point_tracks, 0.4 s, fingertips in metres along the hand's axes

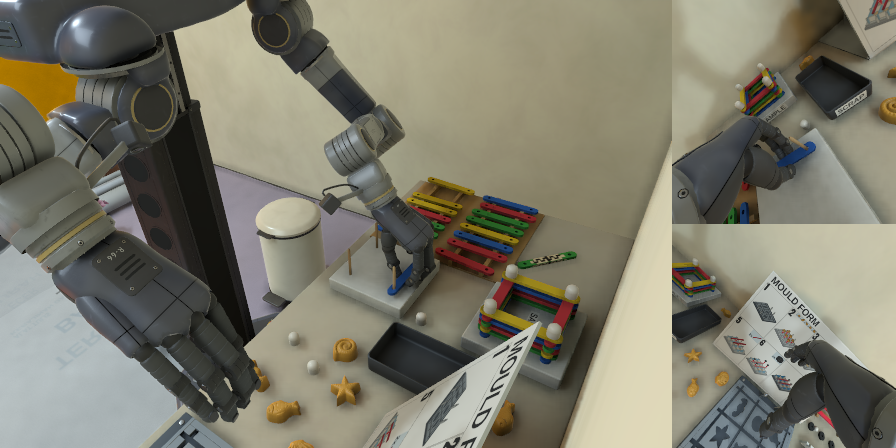R -129 124 434, 7 81 58, 90 20 -38, 96, tips 15 -12 123, 21 106 124, 4 106 125, -13 107 122, -28 104 102. L 121 88 849, 7 81 58, -81 -30 51, 13, tips 15 -32 125, 24 -60 125, 6 -61 126, -10 -40 65, -22 -39 59. Base. Camera 1397, -7 -81 -58
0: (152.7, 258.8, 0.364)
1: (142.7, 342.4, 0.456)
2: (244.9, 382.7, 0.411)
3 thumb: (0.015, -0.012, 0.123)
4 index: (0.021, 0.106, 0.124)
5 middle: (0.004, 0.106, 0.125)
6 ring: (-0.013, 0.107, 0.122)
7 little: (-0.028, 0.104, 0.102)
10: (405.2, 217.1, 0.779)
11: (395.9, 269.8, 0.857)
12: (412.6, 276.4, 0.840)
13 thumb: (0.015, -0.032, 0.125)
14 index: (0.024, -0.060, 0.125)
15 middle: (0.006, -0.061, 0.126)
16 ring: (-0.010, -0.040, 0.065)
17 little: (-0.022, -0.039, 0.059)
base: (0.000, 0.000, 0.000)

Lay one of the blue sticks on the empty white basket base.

0: (152.6, 258.7, 0.364)
1: (142.7, 342.4, 0.456)
2: (244.9, 382.7, 0.411)
10: (405.1, 217.3, 0.779)
11: (395.3, 269.7, 0.858)
12: (413.1, 276.8, 0.840)
13 thumb: (0.015, -0.031, 0.125)
14 index: (0.024, -0.062, 0.125)
15 middle: (0.006, -0.062, 0.126)
